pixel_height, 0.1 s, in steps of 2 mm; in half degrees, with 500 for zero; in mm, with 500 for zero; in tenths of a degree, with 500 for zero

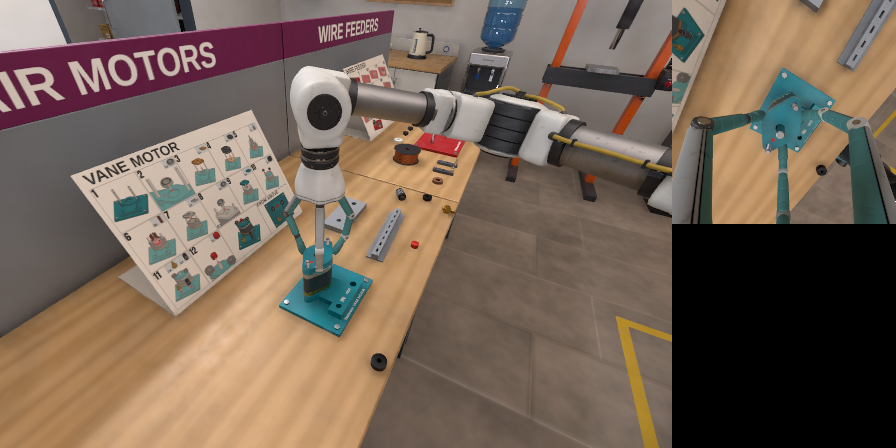R -16 424 449, 1 100 0, 88 -1 -47, 57, tips 0 -38 199, 30 16 199, -30 15 199. Base. Camera 1377, 2 61 79, 100 -4 0

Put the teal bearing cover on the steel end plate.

R319256476500500500485t500513498i492491498m508491498 B500500500
